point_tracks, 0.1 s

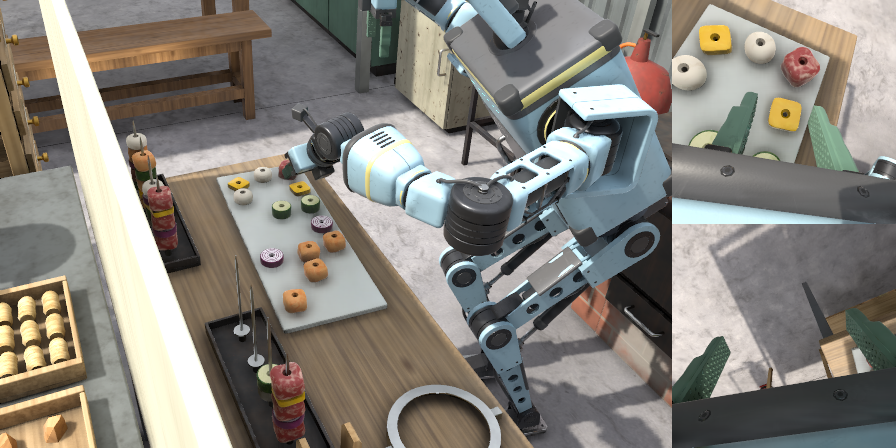R 95 -417 1607, -2 81 59, 20 58 -79, 110. L -74 -114 1453, -39 21 90, 85 -30 44, 49. Base. Camera 848, 2 -81 -59
0: (379.6, -12.4, 1.536)
1: (369.8, 29.9, 1.658)
2: (383.6, 51.5, 1.556)
10: (320.6, 150.1, 1.345)
11: (313.5, 163.2, 1.468)
12: (284.2, 172.2, 1.437)
base: (0.000, 0.000, 0.000)

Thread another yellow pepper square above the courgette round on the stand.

0: (379.7, -12.4, 1.535)
1: (369.9, 29.9, 1.658)
2: (383.7, 51.5, 1.555)
10: (318.5, 157.8, 1.372)
11: (313.4, 169.8, 1.496)
12: (284.0, 178.1, 1.467)
